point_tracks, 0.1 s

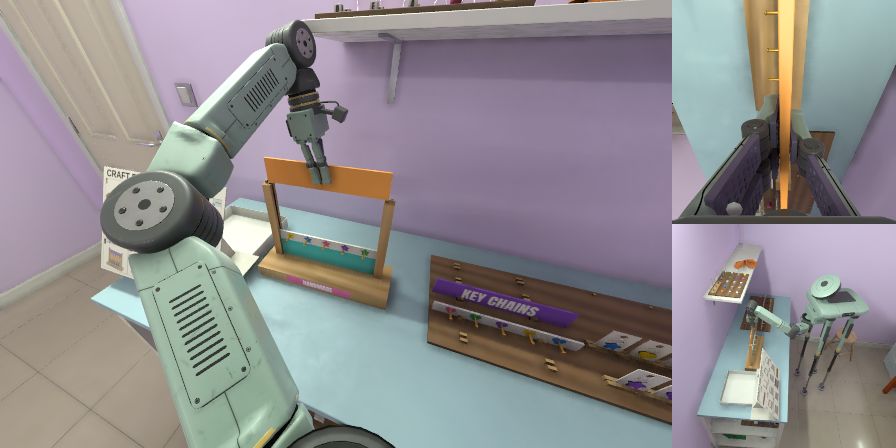R -32 -115 536, 20 83 52, 32 -56 77, 5. Base. Head 3 36. Camera 554, 0 -81 -59
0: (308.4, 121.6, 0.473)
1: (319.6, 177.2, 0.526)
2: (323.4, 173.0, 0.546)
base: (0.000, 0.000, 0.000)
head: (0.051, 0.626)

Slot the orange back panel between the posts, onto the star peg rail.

0: (308.6, 126.2, 0.478)
1: (320.1, 180.3, 0.534)
2: (323.2, 176.8, 0.549)
